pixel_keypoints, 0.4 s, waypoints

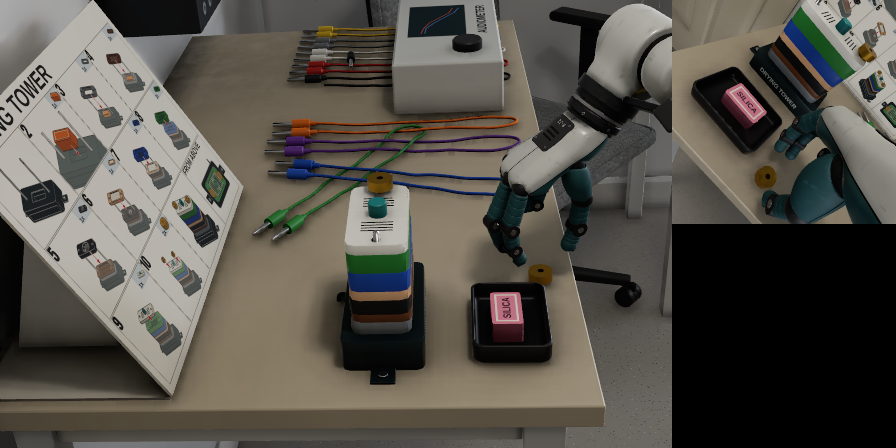R 216 22 1026, 8 87 50, -98 17 -14, 42, tips 14 18 124, 24 75 126, 7 75 125, -10 40 66, -21 39 59. Base. Camera 1441, -8 -87 -50

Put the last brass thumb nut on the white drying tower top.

R706417516731559515673576515t500500500i500500500m500500500r500500499l500500500 B500500500
